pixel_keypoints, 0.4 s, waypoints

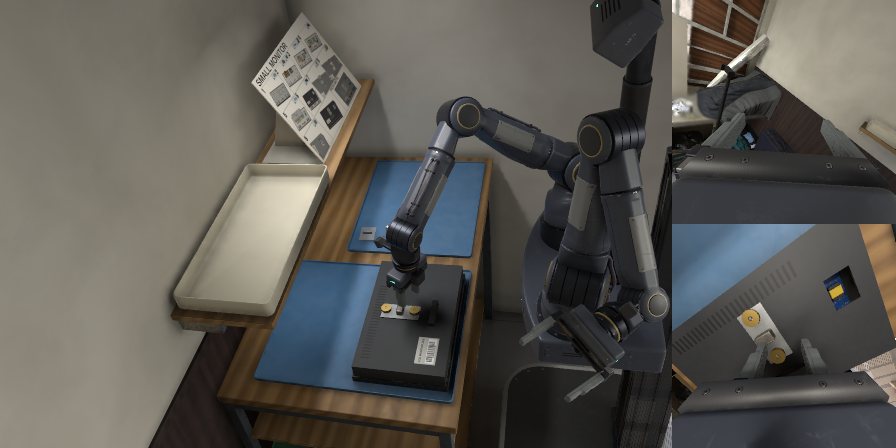R 189 186 1693, 12 72 69, 65 -58 49, 48. L 377 253 1153, -85 49 -21, -53 -73 44, 110. Base. Camera 1370, -17 -74 -65

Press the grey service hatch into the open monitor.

R555530542540567558562552547 L761658500686667500735757500 B500500500
